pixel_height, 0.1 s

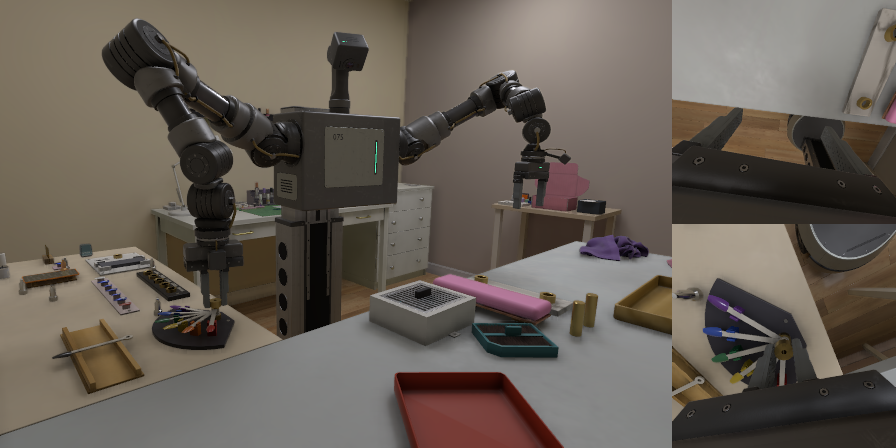R -246 316 828, 0 100 0, 89 0 45, 23. L 571 154 1230, 0 100 0, -82 0 -58, 110. Base. Camera 365, 0 18 98, 100 -2 0

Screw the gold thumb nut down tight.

R214299049500521500477 B500500500
